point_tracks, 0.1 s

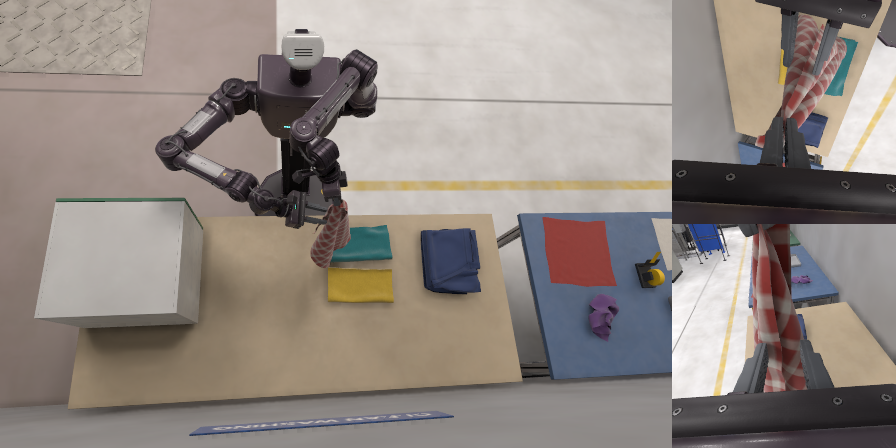R -43 -27 1354, 88 19 43, -5 94 -33, 33. L 2 -71 1255, 17 54 82, -6 -83 56, 2. Base. Camera 2686, 10 -33 -94
0: (287.8, 207.0, 1.303)
1: (322.4, 207.2, 1.363)
2: (321.4, 222.3, 1.345)
10: (328.6, 174.6, 1.156)
11: (335.5, 196.9, 1.261)
12: (335.9, 202.7, 1.249)
base: (0.000, 0.000, 0.000)

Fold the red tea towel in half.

0: (281.0, 205.8, 1.297)
1: (315.9, 205.7, 1.358)
2: (314.8, 222.0, 1.339)
10: (328.7, 174.6, 1.156)
11: (335.6, 197.2, 1.260)
12: (336.0, 202.4, 1.249)
